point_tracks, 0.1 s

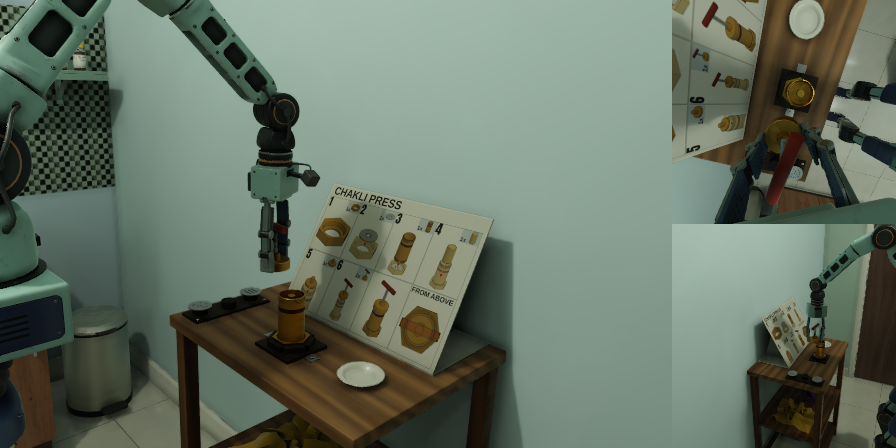R -120 63 1079, -4 96 27, -30 25 -92, 56. Base. Camera 501, 4 -97 -25
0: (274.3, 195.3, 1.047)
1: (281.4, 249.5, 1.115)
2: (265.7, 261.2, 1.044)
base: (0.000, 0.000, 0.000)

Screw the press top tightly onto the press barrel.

0: (284.3, 201.4, 1.013)
1: (289.2, 257.6, 1.077)
2: (277.6, 269.0, 1.013)
